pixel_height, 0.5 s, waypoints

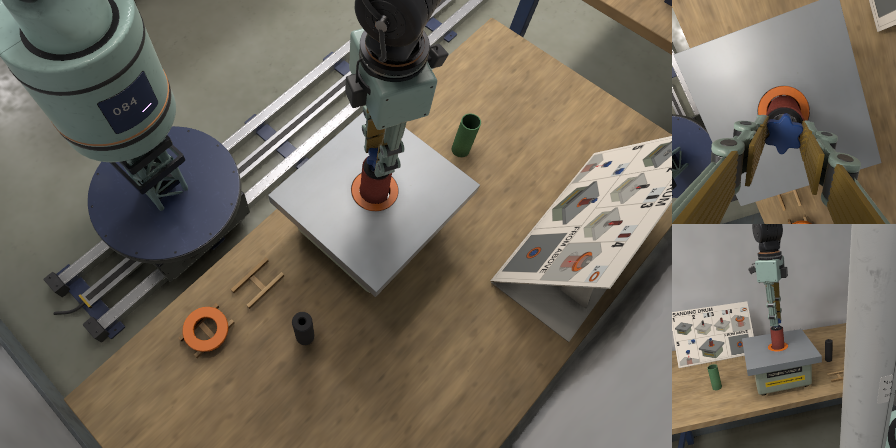R 77 809 505, 0 100 0, 33 0 -94, 39. Camera 1113, 0 91 42, 100 0 0

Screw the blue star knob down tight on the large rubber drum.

R379152304500593500491
